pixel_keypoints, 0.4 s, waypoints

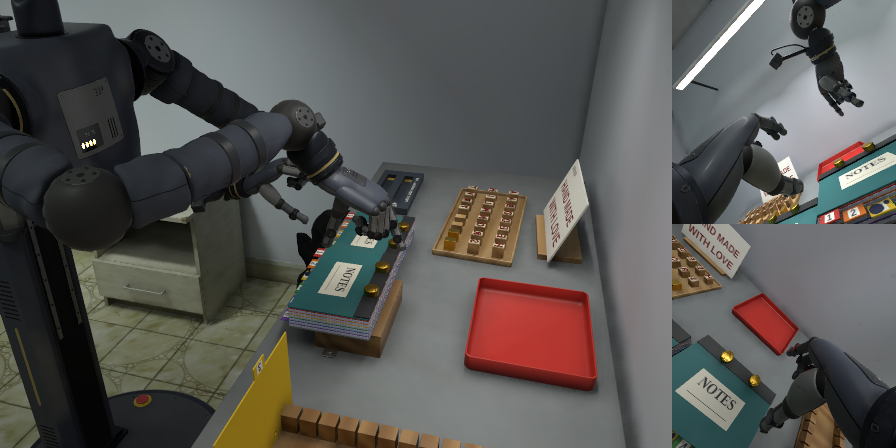R 45 30 950, 2 89 45, 99 4 -13, 72, tips 15 -12 123, 16 105 124, 6 43 75, -10 40 66, -21 39 60. L -46 -43 1116, 84 54 -3, -45 72 53, 74, tips 15 -5 125, 23 -93 126, 6 -94 125, -10 -40 65, -21 -39 59. Base. Camera 1433, -2 -89 -45

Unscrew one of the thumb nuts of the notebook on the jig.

R527421500498524500558528500t500500500i501500500m500500500r500500500l501500499 L394479534447535515454485524t500499500i500503500m500505500r500500501l500499500 B500500500
